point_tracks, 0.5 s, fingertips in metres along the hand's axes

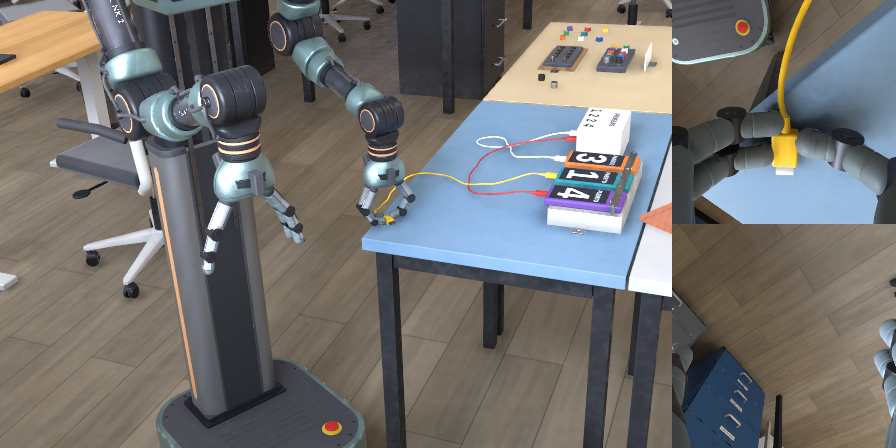R -122 35 1302, 7 89 45, 81 -31 49, 126, tips 0 -75 146, 12 74 147, -12 74 147. L 106 -5 1870, 7 89 45, 92 -23 31, 9, tips 0 16 128, 12 -8 130, -12 -13 129. Base. Camera 839, -7 -89 -45
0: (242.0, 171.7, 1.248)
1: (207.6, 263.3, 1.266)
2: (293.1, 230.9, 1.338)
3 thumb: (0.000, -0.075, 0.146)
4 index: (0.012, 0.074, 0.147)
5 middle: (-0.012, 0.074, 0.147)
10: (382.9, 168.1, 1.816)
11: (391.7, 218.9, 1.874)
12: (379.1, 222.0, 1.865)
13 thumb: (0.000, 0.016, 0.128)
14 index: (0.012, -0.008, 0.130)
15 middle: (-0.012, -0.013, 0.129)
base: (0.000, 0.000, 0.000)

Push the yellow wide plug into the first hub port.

0: (242.0, 171.6, 1.248)
1: (207.6, 263.2, 1.266)
2: (293.0, 230.8, 1.338)
10: (382.6, 153.5, 1.801)
11: (389.5, 205.6, 1.858)
12: (380.8, 207.7, 1.852)
13 thumb: (0.000, -0.002, 0.119)
14 index: (0.012, 0.005, 0.122)
15 middle: (-0.012, 0.000, 0.122)
